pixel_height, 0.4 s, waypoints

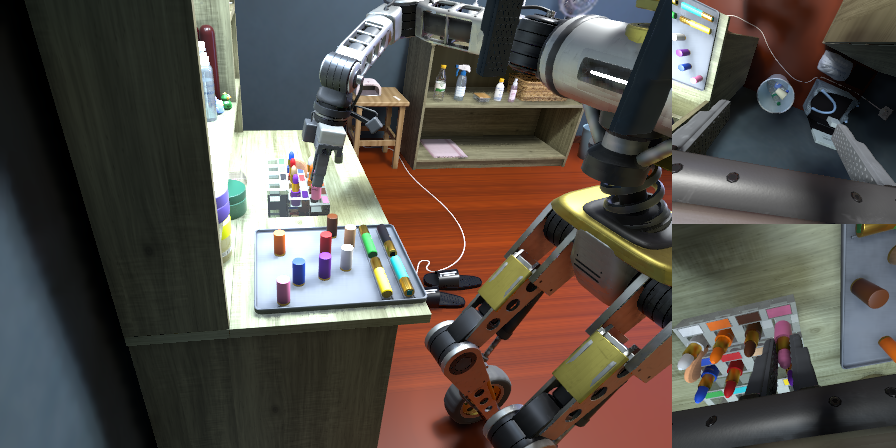R -19 393 795, -17 98 -3, 16 0 -99, 15. L 138 62 277, 0 100 0, 33 0 -95, 110. Base. Camera 469, 3 53 85, 100 -5 0

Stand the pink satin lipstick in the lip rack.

R316182066500500500495 B500500500
